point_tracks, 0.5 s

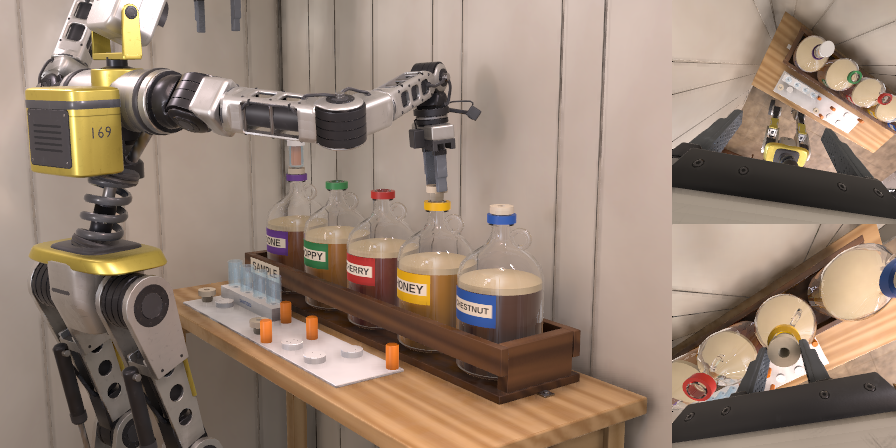R 200 -80 1761, 10 97 21, 27 17 -95, 42. L -281 -470 2113, 1 98 18, 77 11 -63, 110. Base. Camera 589, -1 -98 -18
0: (431.1, 122.7, 1.736)
1: (429.8, 180.9, 1.790)
2: (441.5, 184.9, 1.732)
10: (215.1, -26.3, 2.091)
11: (236.0, 24.8, 2.071)
12: (198.8, 26.7, 2.154)
base: (0.000, 0.000, 0.000)

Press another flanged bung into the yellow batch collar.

0: (431.1, 134.6, 1.740)
1: (430.7, 192.6, 1.790)
2: (440.5, 196.4, 1.741)
